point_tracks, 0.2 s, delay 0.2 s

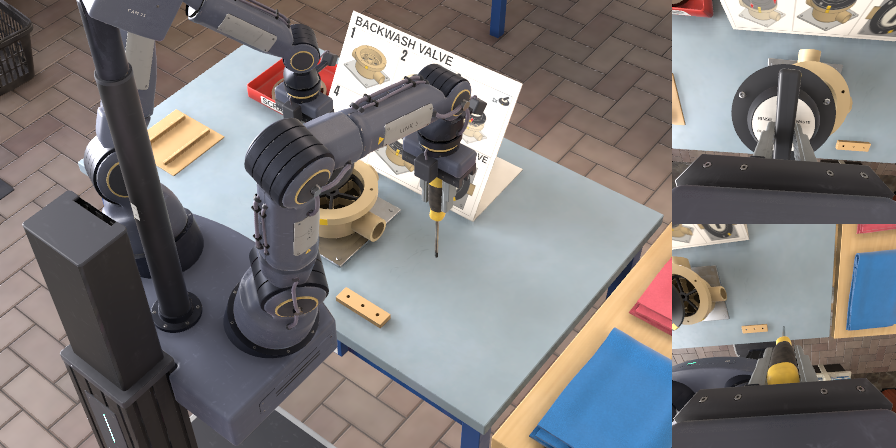R 166 -42 1666, 5 69 73, 76 44 -47, 29. L -55 -164 2000, 5 68 73, 76 45 -47, 24. Base. Camera 1540, -5 -68 -73
0: (438.3, 143.1, 1.579)
1: (424.4, 191.2, 1.678)
2: (448.7, 204.1, 1.655)
10: (302.4, 91.9, 1.913)
11: (315.1, 144.1, 1.990)
12: (298.5, 135.0, 2.011)
base: (0.000, 0.000, 0.000)

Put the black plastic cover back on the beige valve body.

0: (438.7, 143.1, 1.579)
1: (431.8, 195.0, 1.671)
2: (441.7, 200.3, 1.661)
10: (326.2, 103.8, 1.906)
11: (333.6, 153.2, 1.988)
12: (325.9, 148.9, 1.998)
base: (0.000, 0.000, 0.001)
